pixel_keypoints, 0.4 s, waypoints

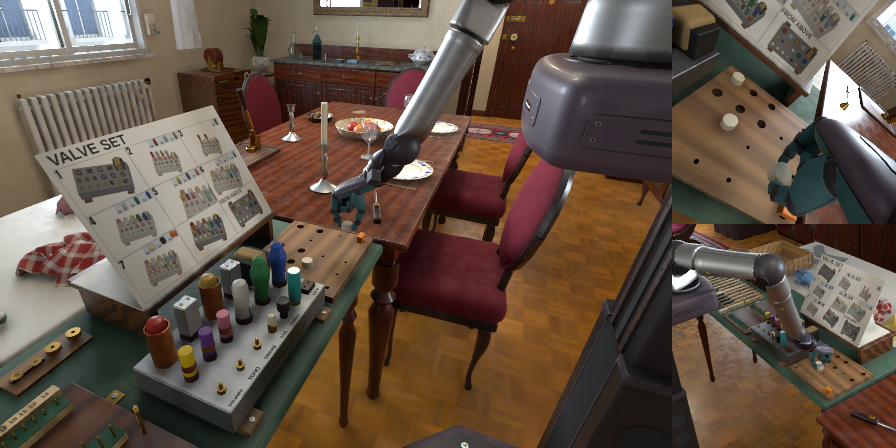R 26 -1 932, -2 87 49, -92 -21 33, 12, tips 15 27 124, 15 64 125, 7 44 65, -9 40 58, -21 40 53. Base. Camera 558, 2 -87 -49

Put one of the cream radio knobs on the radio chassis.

R495418376498496386490494381t501513497i502488496m500501497r499502498l500501498 B500500500
